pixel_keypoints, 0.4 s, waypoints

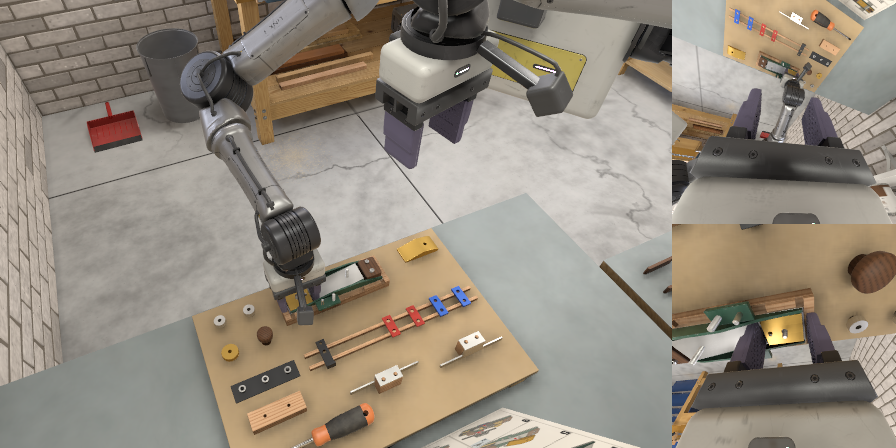R -71 130 874, 0 65 76, -91 31 -27, 52. L 88 -88 476, 0 65 76, -79 47 -40, 52. Base. Camera 808, 0 -65 -76

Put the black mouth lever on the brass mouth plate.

R456539488478589488443608490 L609194500 B500500500
